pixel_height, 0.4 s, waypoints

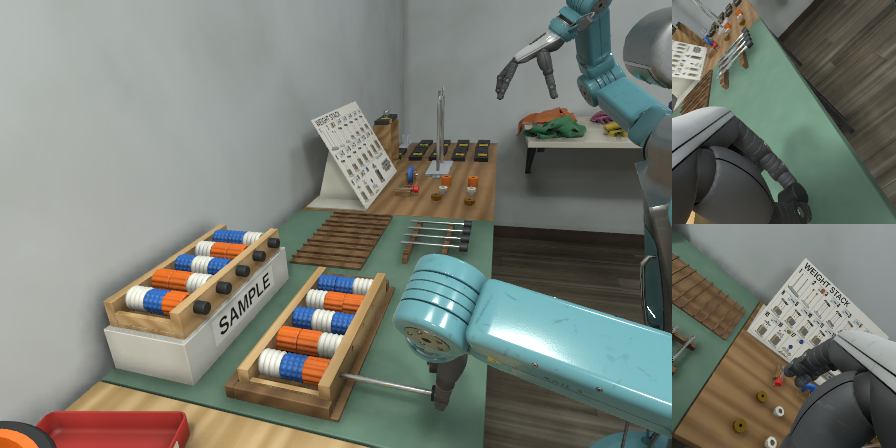R 447 130 1077, 0 100 0, -88 0 47, 96, tips 15 -12 123, 21 106 124, 4 106 125. L 105 406 427, -5 100 2, -21 1 -98, 6, tips 15 -32 124, 16 -61 125, 6 -45 63. Base. Camera 447, -3 37 93, 100 7 0

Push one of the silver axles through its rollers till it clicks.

L388379038504496512494t503481494i503518493m500501501 B500500500
